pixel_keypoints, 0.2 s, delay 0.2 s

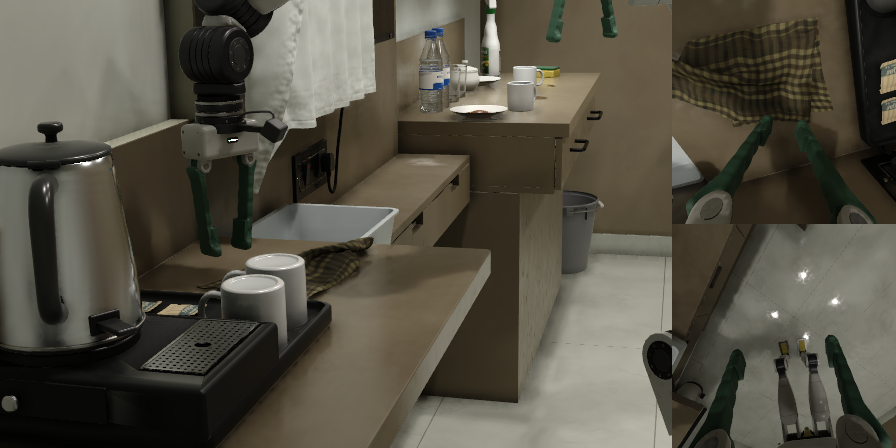R 474 -366 2155, 3 97 24, 88 -14 45, 124. L -148 23 1508, 3 98 22, -70 17 -69, 36. Camera 1182, -3 -97 -24

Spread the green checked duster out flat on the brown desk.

R745131500714219500772212500 L371404492362542492391529495
